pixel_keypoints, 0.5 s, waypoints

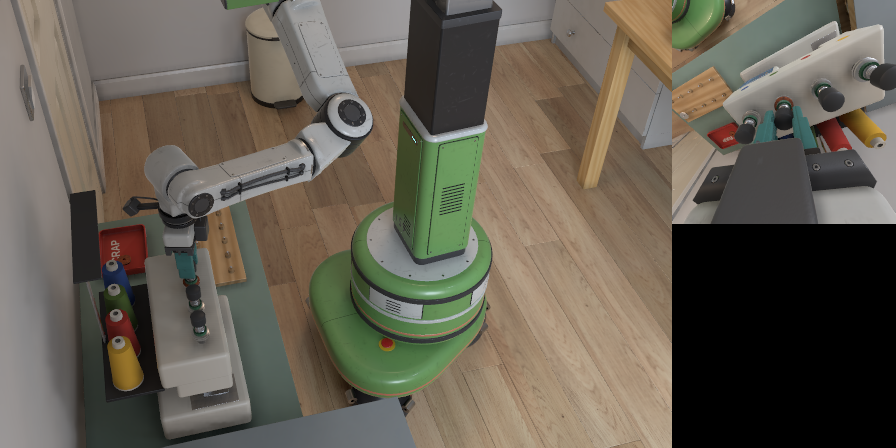R -275 77 1544, 0 73 69, -1 69 -73, 26. Base. Camera 2128, 0 -73 -69

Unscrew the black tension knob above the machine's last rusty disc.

R344488499350541502355575496
